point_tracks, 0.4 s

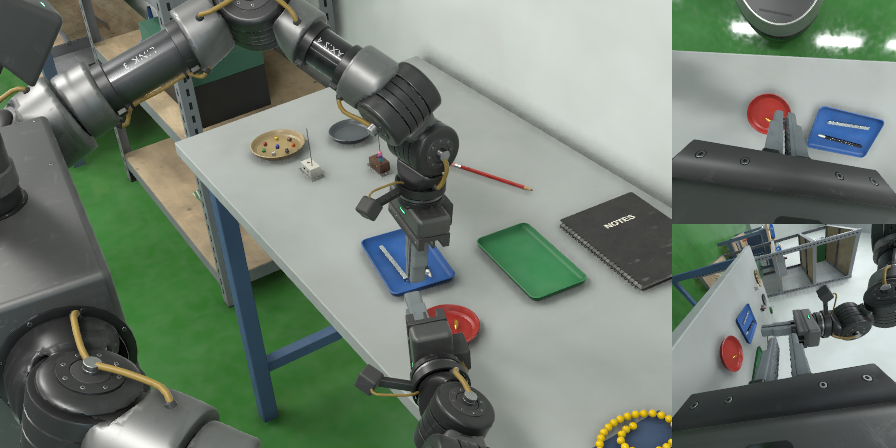R 101 108 1252, -14 -56 82, -12 -81 -57, 15. L 114 67 1399, 0 84 54, -32 -51 80, 5. Camera 977, -11 -81 -57
0: (434.8, 370.7, 1.154)
1: (414.6, 317.6, 1.262)
2: (412.6, 296.6, 1.242)
10: (418.5, 198.2, 1.334)
11: (411.2, 265.2, 1.408)
12: (417.9, 274.7, 1.389)

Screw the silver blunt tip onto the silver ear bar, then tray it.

0: (427.9, 350.2, 1.184)
1: (400.5, 299.5, 1.290)
2: (414.6, 279.9, 1.275)
10: (406.5, 181.0, 1.326)
11: (405.2, 244.7, 1.408)
12: (399.8, 254.9, 1.389)
